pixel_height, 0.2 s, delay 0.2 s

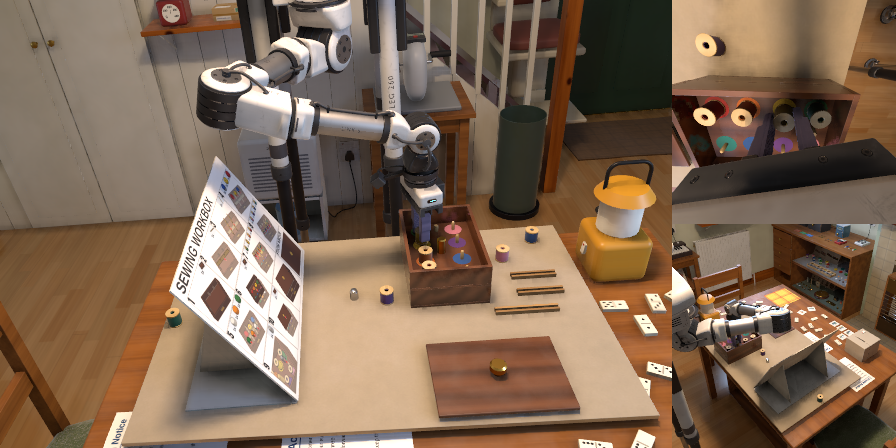R 117 679 957, 0 100 0, -26 0 97, 26. Base. Camera 789, -5 56 83, 100 9 0

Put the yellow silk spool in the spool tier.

R420234100500500500495 B500500500
